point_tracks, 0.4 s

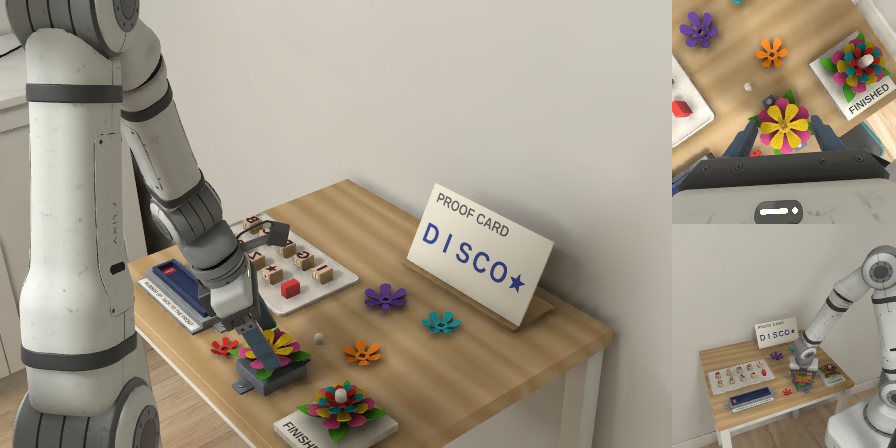R -90 155 1246, 41 77 49, 12 48 -87, 77. Base. Camera 810, -4 -86 -50
0: (225.1, 272.1, 1.187)
1: (265.1, 318.7, 1.288)
2: (269.2, 361.9, 1.204)
base: (0.000, 0.000, 0.000)

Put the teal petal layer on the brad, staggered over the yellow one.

0: (258.9, 250.9, 1.188)
1: (293.5, 301.2, 1.285)
2: (302.6, 337.4, 1.212)
